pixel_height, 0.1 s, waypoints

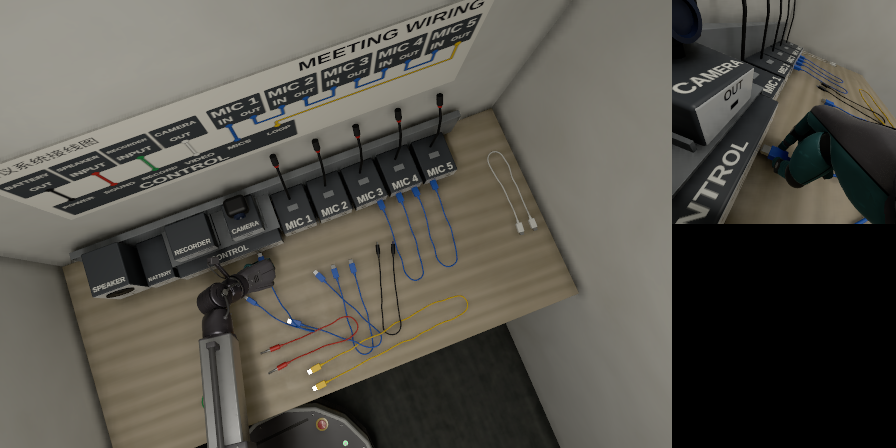R -217 1372 140, -10 94 31, 96 0 29, 0, tips 15 37 121, 16 62 122, 7 32 76, -8 29 71, -16 29 62. Base. Camera 1404, 0 98 18, 100 0 0

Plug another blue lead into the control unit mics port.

R260260033501499500500t505530485i505471488m500500500r500500498l501500502 B499501500
